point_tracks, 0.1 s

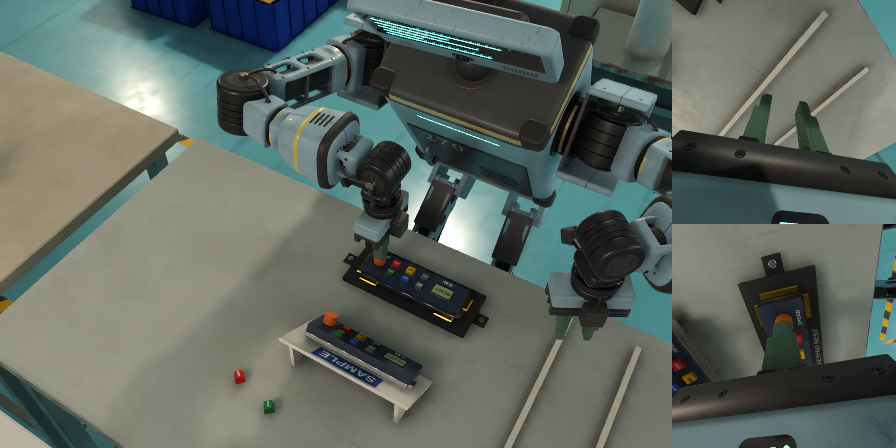R 82 51 1258, 3 67 74, 53 -64 56, 0. L 368 165 1061, 3 66 75, 100 2 -6, 30. Base. Camera 1042, -3 -66 -75
0: (381.2, 205.9, 1.169)
1: (376.9, 254.5, 1.253)
2: (382.3, 247.3, 1.264)
10: (592.2, 283.6, 0.971)
11: (589.5, 330.2, 1.059)
12: (556.6, 329.2, 1.062)
base: (0.000, 0.000, 0.000)

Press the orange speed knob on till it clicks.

0: (380.9, 209.7, 1.174)
1: (376.8, 257.4, 1.259)
2: (382.1, 250.1, 1.270)
10: (591.9, 284.8, 0.970)
11: (589.2, 331.3, 1.059)
12: (556.3, 330.3, 1.062)
